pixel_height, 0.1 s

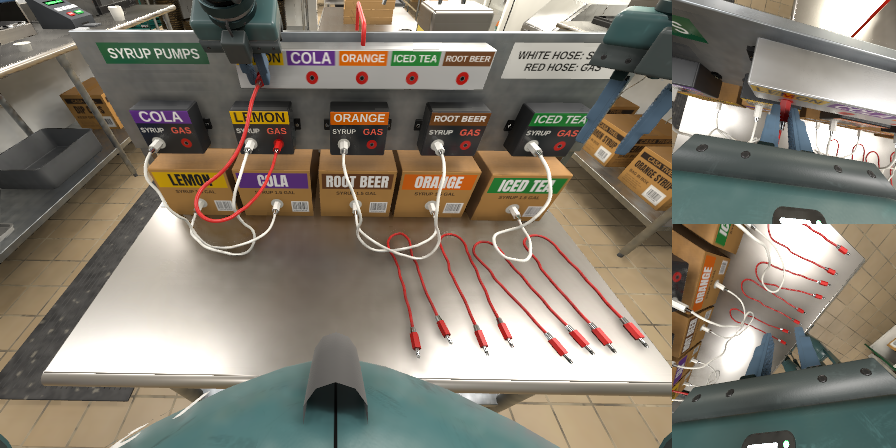R 332 165 311, 1 100 0, 71 -1 -71, 30. L -133 159 514, 0 83 56, 100 1 -2, 12. Base. Head 0 46. Camera 520, 0 72 70, 100 0 0

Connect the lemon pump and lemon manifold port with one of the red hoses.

R604136353500500500500 L259071361502500488488 B500500500 E500500
